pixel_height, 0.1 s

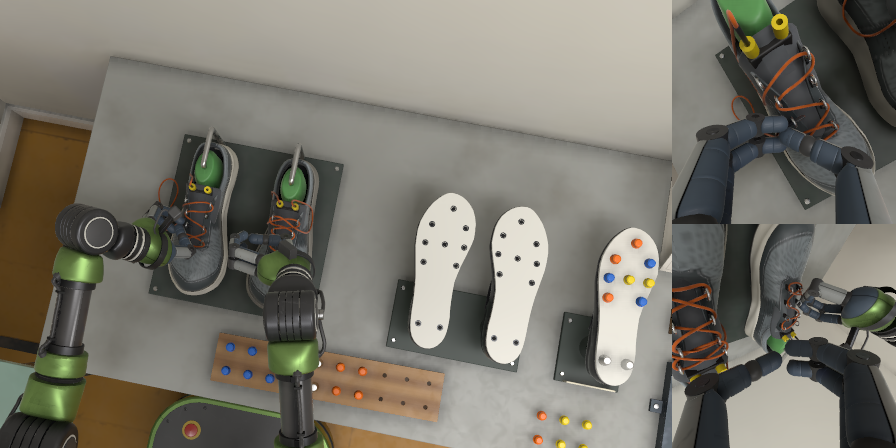R -175 1284 148, -65 57 51, -75 -58 -31, 3, tips 0 -11 130, 12 10 131, -12 9 131. L -306 1368 180, 23 90 38, 67 14 -73, 0, tips 0 4 129, 12 -5 132, -12 -4 131. Base. Camera 1452, -1 99 13, 100 1 0

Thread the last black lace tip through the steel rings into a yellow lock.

R244237168t500500500i500500500m500499500 L181225084499501490500t500497499i500502497m500502499 B500500500
